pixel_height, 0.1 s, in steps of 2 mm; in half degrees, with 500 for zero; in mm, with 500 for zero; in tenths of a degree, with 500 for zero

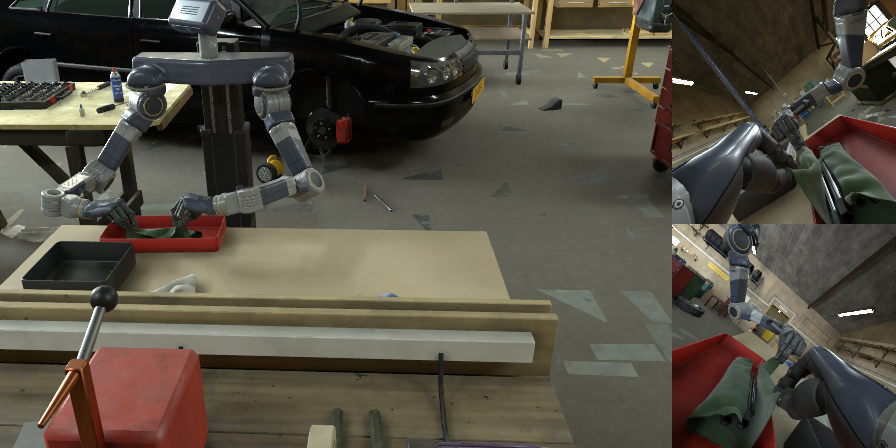R -614 837 1777, 67 74 -4, 74 -67 -4, 0, tips 13 39 124, 20 48 125, 7 49 126, -10 42 56, -22 42 51. L -475 818 1765, -67 74 2, 74 67 -4, 0, tips 15 -40 125, 26 -47 124, 8 -48 126, -10 -43 56, -22 -41 51. Base. Camera 1744, 0 43 90, 100 1 0

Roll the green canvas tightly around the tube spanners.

R132225454499502500500t505527488i499487495m498485491r500500500l501500500 L178220463498498501500t503472487i493511495m497513493r500500500l500500500 B500500500
